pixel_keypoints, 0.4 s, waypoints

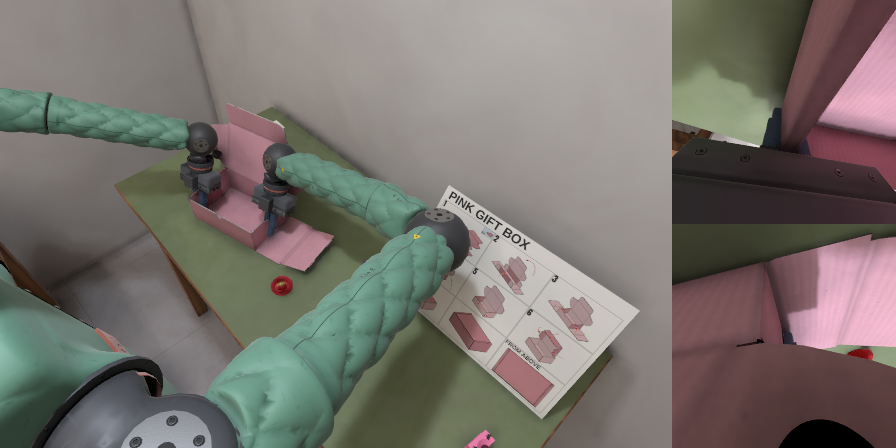R -183 18 1222, -20 86 47, 84 40 -36, 3. L -390 -51 1283, -17 83 54, 83 41 -37, 9. Base. Camera 959, -2 -65 -76

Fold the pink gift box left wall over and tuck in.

R439454506429510504437516501 L367423512367480509362476506 B500500500
